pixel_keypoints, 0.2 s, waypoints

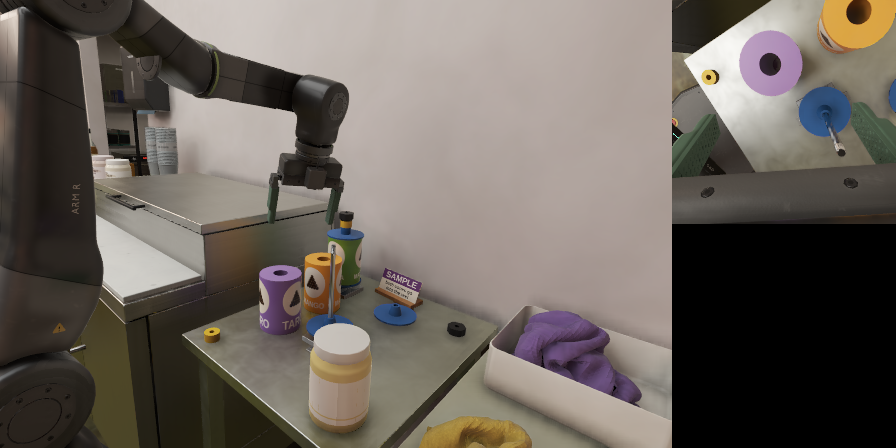R -68 -14 736, -20 88 42, 91 1 40, 110. Base. Camera 438, 4 -97 -26

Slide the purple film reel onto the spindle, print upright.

R458421551421505546482506532 B500500500
